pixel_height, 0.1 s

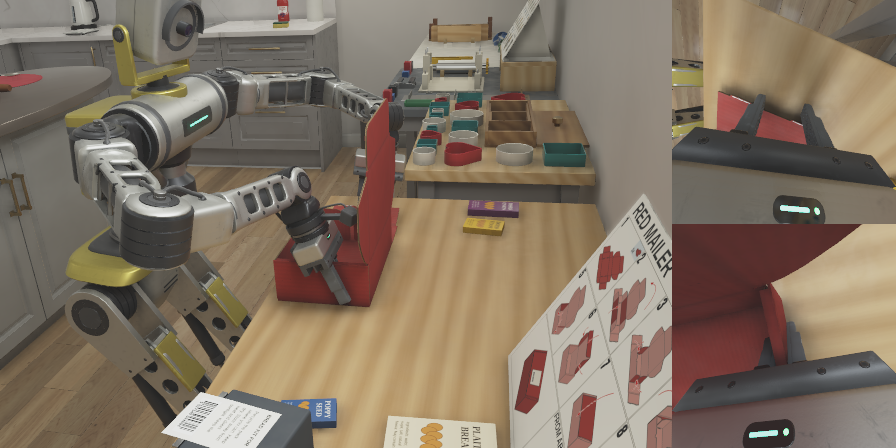R -16 548 957, 39 92 -9, -22 0 -98, 9. L 58 552 1374, -16 99 5, 98 17 -10, 51. Base. Camera 570, -2 40 92, 100 5 0

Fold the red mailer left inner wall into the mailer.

R344295018499499497499 L372203019495513507500 B500500500
